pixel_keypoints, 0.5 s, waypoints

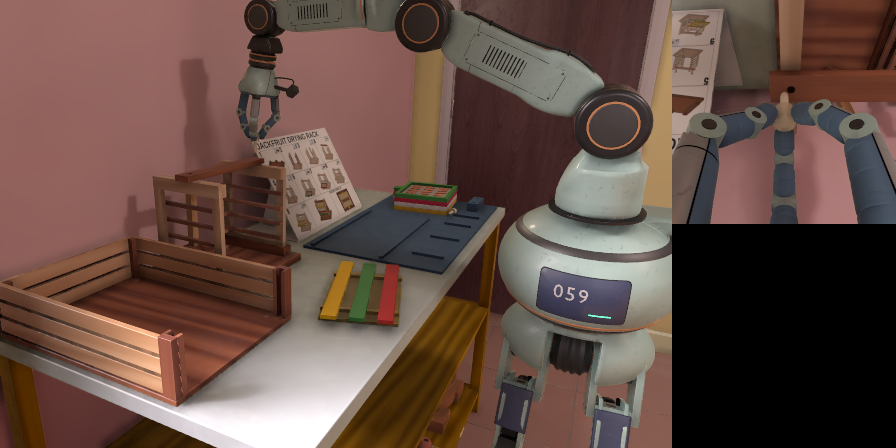R -188 -210 1194, -16 91 37, -86 6 -51, 13, tips 0 -15 146, 14 7 146, -12 7 146. Base. Camera 1253, 2 -96 -30

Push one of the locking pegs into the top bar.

R421287497420366494412365500t501510495i486492492m512493493 B500500500
